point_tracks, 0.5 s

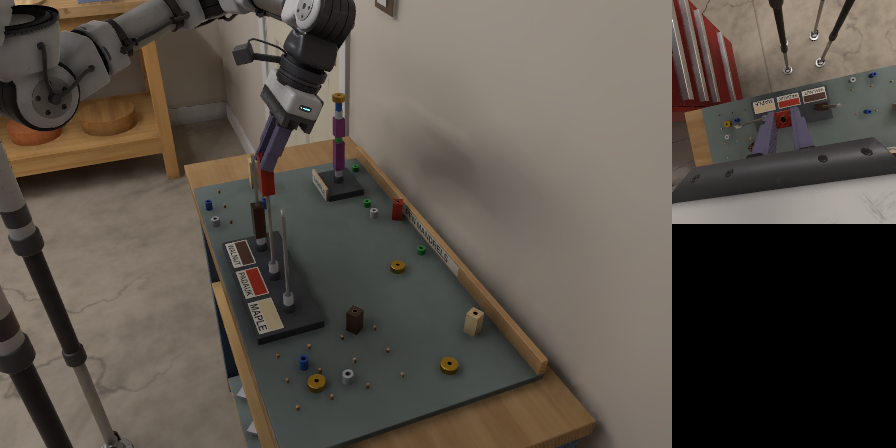R -105 -98 863, -41 82 39, -36 -54 76, 19. Base. Camera 685, 0 -81 -58
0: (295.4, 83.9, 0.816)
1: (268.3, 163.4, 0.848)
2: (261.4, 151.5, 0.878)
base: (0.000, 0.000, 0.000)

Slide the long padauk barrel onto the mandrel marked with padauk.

0: (297.4, 136.6, 0.865)
1: (270.2, 206.7, 0.905)
2: (266.8, 200.0, 0.920)
